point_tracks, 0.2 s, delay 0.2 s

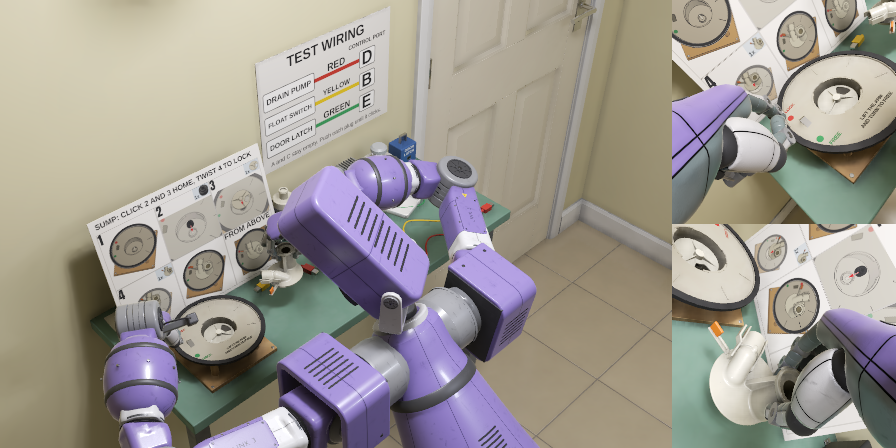R -109 66 1848, 1 63 78, -100 2 -1, 21, tips 15 27 124, 21 63 126, 4 64 125, -12 58 121. L -308 252 1615, 20 77 61, 31 54 -78, 0, tips 32 -78 94, 29 -110 121, 5 -40 64, -10 -37 58. Base. Camera 1337, -1 -77 -63
0: (282.1, 218.4, 1.755)
1: (294.6, 252.9, 1.848)
2: (275.8, 253.3, 1.848)
3: (0.015, 0.027, 0.124)
4: (0.021, 0.063, 0.126)
5: (0.004, 0.064, 0.125)
6: (-0.012, 0.058, 0.121)
10: (153.0, 310.9, 1.542)
11: (174.5, 358.7, 1.607)
12: (172.8, 351.8, 1.623)
13: (0.032, -0.078, 0.094)
14: (0.029, -0.110, 0.121)
15: (0.005, -0.040, 0.064)
16: (-0.010, -0.037, 0.058)
base: (0.000, 0.000, 0.000)

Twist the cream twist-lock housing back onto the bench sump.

0: (257.5, 228.1, 1.705)
1: (268.2, 263.2, 1.798)
2: (256.1, 263.4, 1.798)
3: (0.018, 0.058, 0.112)
4: (0.020, 0.041, 0.117)
5: (0.005, 0.053, 0.120)
6: (-0.012, 0.057, 0.121)
10: (152.9, 311.0, 1.542)
11: (174.4, 358.8, 1.607)
12: (172.7, 351.9, 1.623)
16: (-0.010, -0.037, 0.059)
